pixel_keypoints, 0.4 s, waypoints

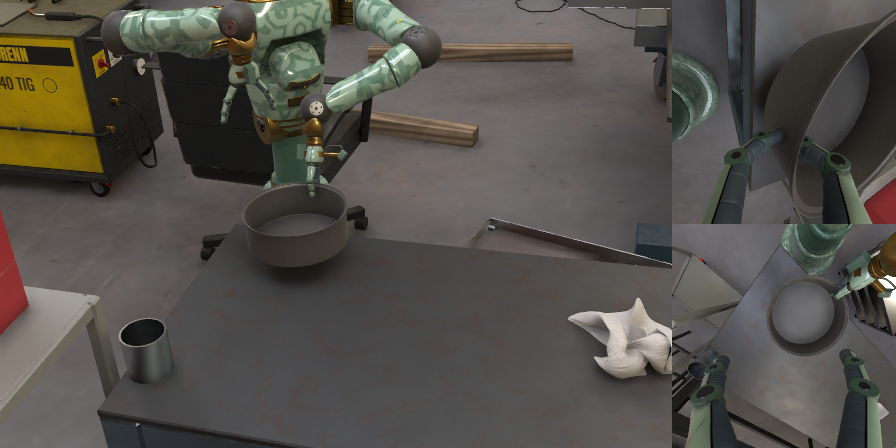R -160 -206 1677, 7 85 52, 88 -30 37, 83, tips 0 -49 96, 0 49 97. L -47 -63 1879, -4 100 8, -24 7 -97, 0, tips 0 6 96, 0 -4 96. Camera 1898, -7 -85 -52

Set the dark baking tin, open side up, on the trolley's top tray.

R404239500387342500438321500 L537339510548423509546424509t500472476i500535460
